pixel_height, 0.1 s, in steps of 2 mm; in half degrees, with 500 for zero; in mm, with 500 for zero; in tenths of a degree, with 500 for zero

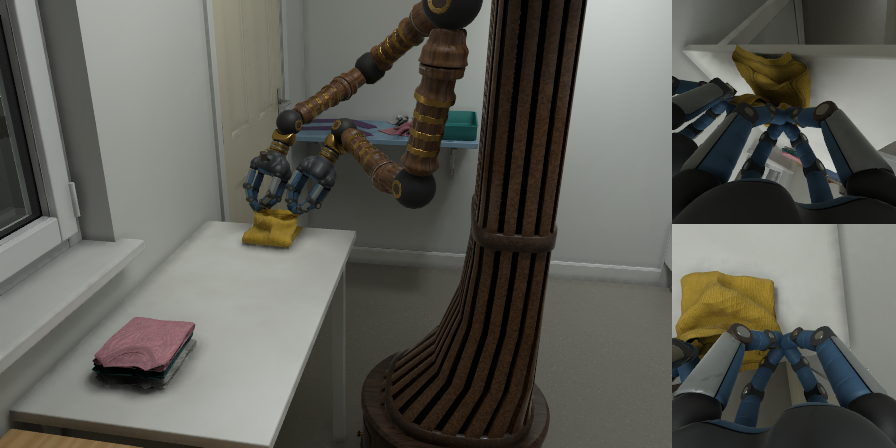R -250 644 1708, -36 84 -40, -53 17 83, 6, tips 0 -14 175, 8 -2 172, 0 11 173, -11 1 173. L -130 641 1677, -54 77 -33, 70 63 33, 4, tips 0 13 176, 8 2 173, 1 -10 174, -12 -2 175. Base. Camera 1521, 0 38 92, 100 1 0

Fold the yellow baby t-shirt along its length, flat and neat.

R257208434499500500494t500507496i494502497m500491495r509499495 L295210435499500500496t500491495i491498495m499511494r512502493 B500500500
